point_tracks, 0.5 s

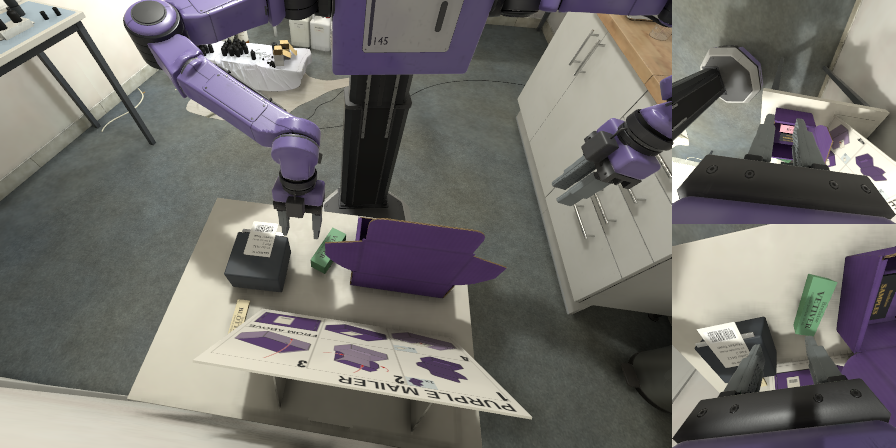R -76 12 672, -4 70 71, 99 12 -6, 58. L 415 -60 555, -22 51 83, -15 83 -54, 28. Base. Camera 693, 2 -54 -84
0: (297.8, 184.7, 0.587)
1: (282.8, 226.2, 0.674)
2: (317.9, 230.4, 0.670)
10: (634.0, 141.0, 0.455)
11: (568.7, 199.9, 0.542)
12: (561.9, 179.6, 0.567)
base: (0.000, 0.000, 0.000)

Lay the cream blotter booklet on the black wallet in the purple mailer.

0: (228.7, 217.9, 0.545)
1: (222.9, 257.7, 0.632)
2: (258.6, 262.0, 0.628)
10: (634.1, 141.4, 0.455)
11: (568.7, 200.2, 0.542)
12: (562.0, 179.8, 0.567)
